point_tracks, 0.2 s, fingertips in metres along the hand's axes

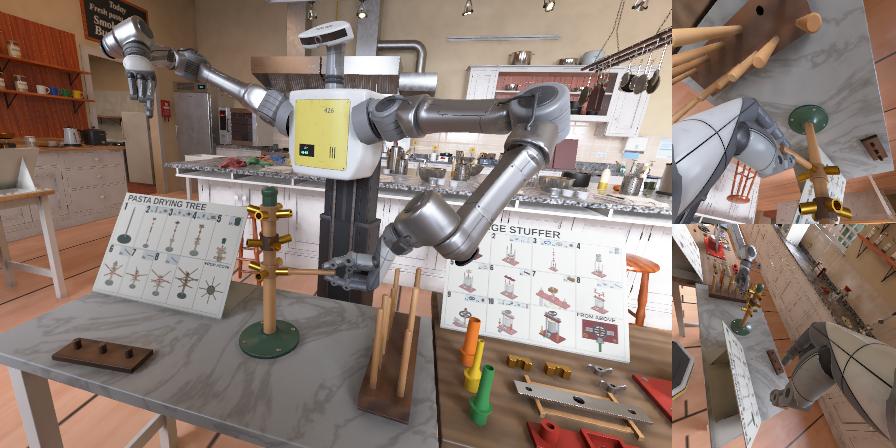R -511 -307 860, -7 95 30, 49 29 -82, 27, tips 14 21 134, 17 81 136, 7 47 80, -11 43 71. L -13 101 651, -95 6 31, -20 -87 -45, 3, tips 16 -36 134, 18 -62 136, 7 -48 68, -11 -46 60. Base. Camera 471, 6 -96 -27
0: (144.0, 62.9, 0.824)
1: (148.8, 111.2, 0.879)
2: (148.7, 111.1, 0.840)
3 thumb: (0.014, 0.021, 0.134)
4 index: (0.017, 0.081, 0.136)
5 middle: (0.007, 0.047, 0.080)
6 ring: (-0.011, 0.043, 0.071)
10: (386.7, 270.9, 0.614)
11: (327.8, 267.0, 0.646)
12: (330.1, 275.7, 0.656)
13 thumb: (0.016, -0.036, 0.134)
14 index: (0.018, -0.062, 0.136)
15 middle: (0.007, -0.048, 0.068)
16 ring: (-0.011, -0.046, 0.060)
base: (0.000, 0.000, 0.000)

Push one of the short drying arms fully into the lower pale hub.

0: (143.9, 63.0, 0.824)
1: (148.7, 111.2, 0.879)
2: (148.6, 111.2, 0.840)
3 thumb: (0.013, 0.020, 0.134)
4 index: (0.016, 0.081, 0.136)
5 middle: (0.007, 0.047, 0.079)
10: (386.1, 271.7, 0.614)
11: (327.4, 267.8, 0.647)
12: (329.7, 276.4, 0.657)
13 thumb: (0.016, -0.036, 0.133)
14 index: (0.018, -0.063, 0.136)
15 middle: (0.007, -0.048, 0.067)
16 ring: (-0.011, -0.045, 0.061)
